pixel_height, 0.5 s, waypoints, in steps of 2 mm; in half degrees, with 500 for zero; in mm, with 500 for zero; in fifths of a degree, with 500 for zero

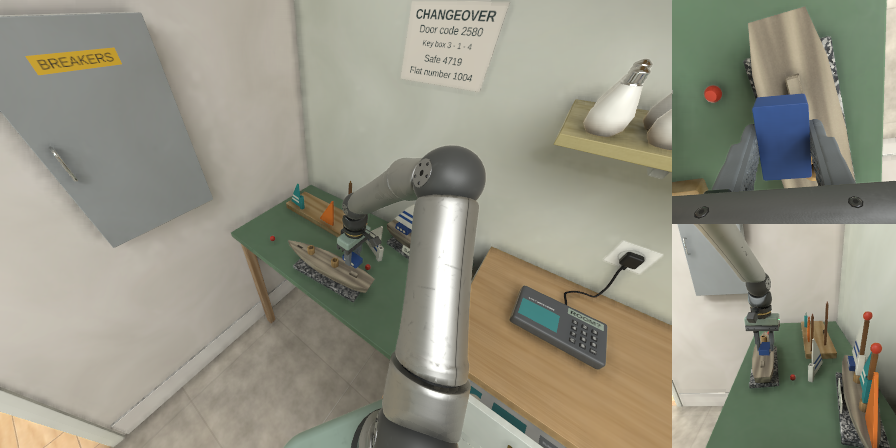R 57 668 585, 0 100 0, -69 0 -72, 37. Head -19 41. Camera 1606, 0 66 75, 100 0 0

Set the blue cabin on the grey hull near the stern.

R353267457499480500490 E500500
